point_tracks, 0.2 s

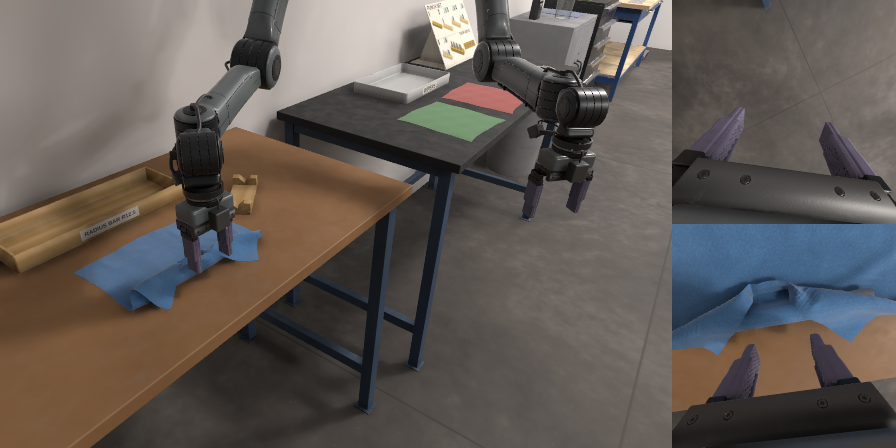R -235 60 952, -4 85 52, 60 -40 70, 64. L 437 -34 1028, -4 85 52, 96 -11 25, 94. Camera 1489, 4 -85 -52
0: (203.6, 199.1, 0.889)
1: (191.9, 265.3, 0.923)
2: (226.1, 245.6, 0.981)
10: (567.2, 151.3, 0.965)
11: (574.3, 203.4, 1.042)
12: (526.1, 208.9, 1.014)

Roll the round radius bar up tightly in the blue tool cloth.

0: (203.0, 210.3, 0.905)
1: (191.5, 275.0, 0.939)
2: (225.3, 255.0, 0.997)
10: (567.2, 151.3, 0.965)
11: (574.2, 203.4, 1.042)
12: (526.1, 208.9, 1.014)
